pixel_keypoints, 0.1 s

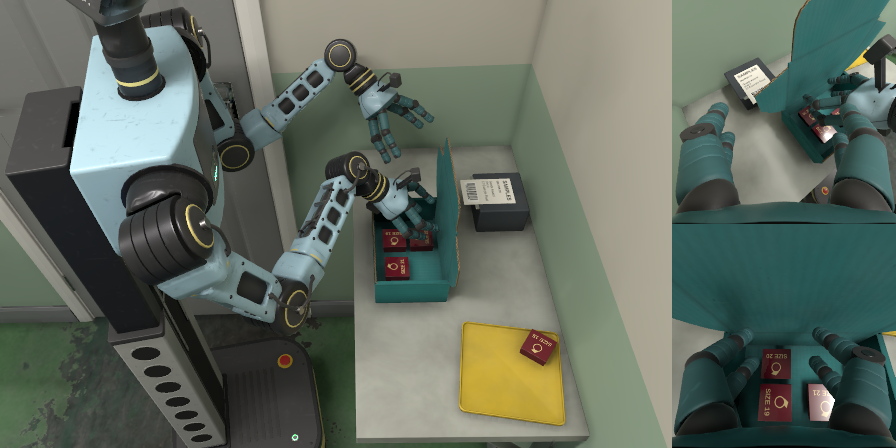R 190 -14 1219, 76 40 51, 1 78 -63, 60, tips 19 -39 131, 19 37 131, -19 37 131, -19 -37 131. L 153 -186 1226, 65 74 18, -59 64 -49, 112, tips 19 66 131, 19 -66 131, -19 -66 131, -19 66 131. Base. Camera 1051, -5 -63 -77

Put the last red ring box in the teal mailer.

R546482453585495457591537459t500499500i500502500m500502500r500498500 L535304499553396500586344499t500500500i500500500r500500500 B500500500
